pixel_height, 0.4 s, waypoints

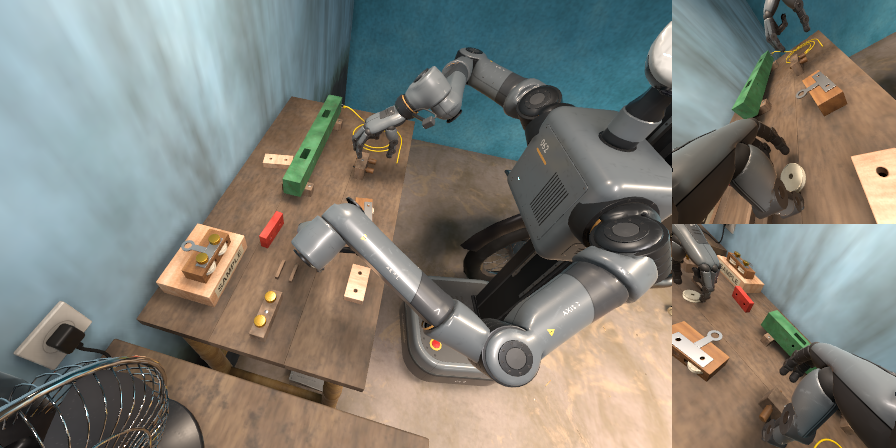R 145 562 713, 0 100 0, -100 0 3, 68, tips 17 4 124, 27 89 125, 6 89 125, -13 40 67. L -3 641 416, 0 100 0, 15 0 -99, 36, tips 17 -11 124, 27 -82 125, 6 -44 75, -13 -41 67. Base. Camera 674, 5 78 62, 100 -6 0

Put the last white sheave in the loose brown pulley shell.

R374152112t500499499i500500500m500500500r500500500 L317255025500500500490t500491499i499509499m500500499r500500500 B500500500
